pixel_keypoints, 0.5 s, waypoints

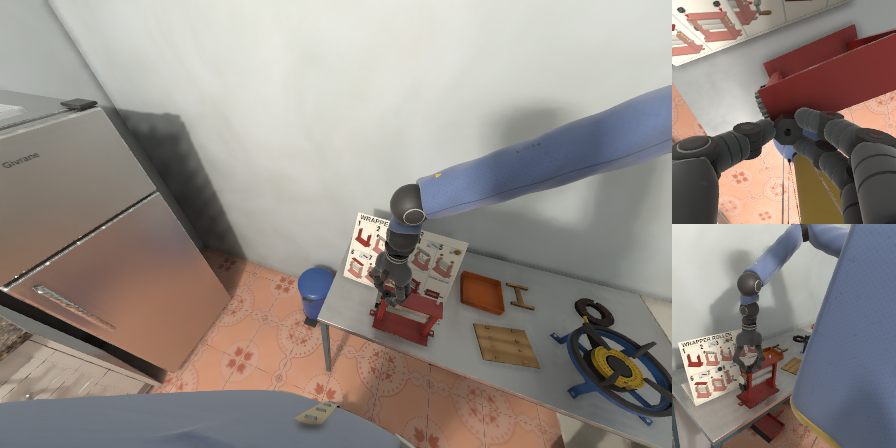R 163 222 726, 0 73 68, 70 49 -53, 17, tips 0 -19 175, 15 20 177, -15 20 177. Camera 878, 0 -72 -70

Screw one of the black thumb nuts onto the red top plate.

R557569498550596498551605502t500529485i500476490m500476490
